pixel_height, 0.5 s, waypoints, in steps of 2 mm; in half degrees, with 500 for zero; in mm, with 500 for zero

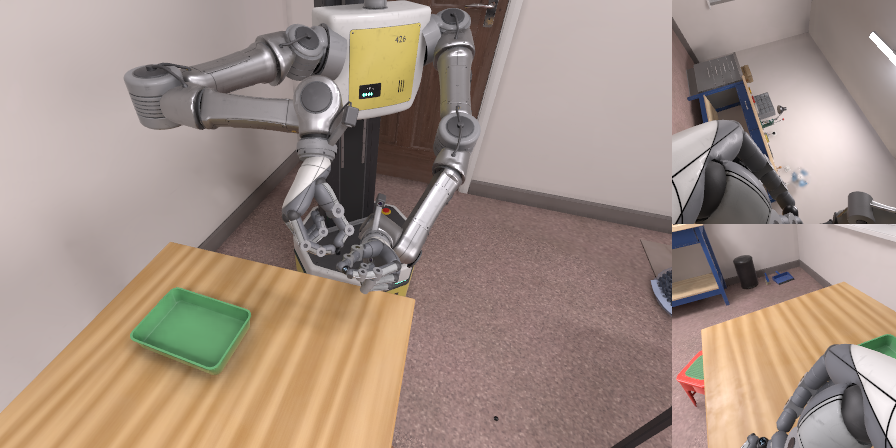R -3 383 395, 51 76 -40, -79 24 -57, 0, tips 18 41 122, 19 59 124, 7 47 77, -11 43 68. L 19 418 380, -72 -38 -58, -63 1 77, 0, tips 17 -39 134, 18 -61 135, 7 -49 68, -11 -47 60. Camera 1273, 0 64 76, 100 1 0

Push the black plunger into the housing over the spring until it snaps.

R339254444t500502499i500498499m500500500r500500501 L348269427500500500499t496465483i507534481r500501500
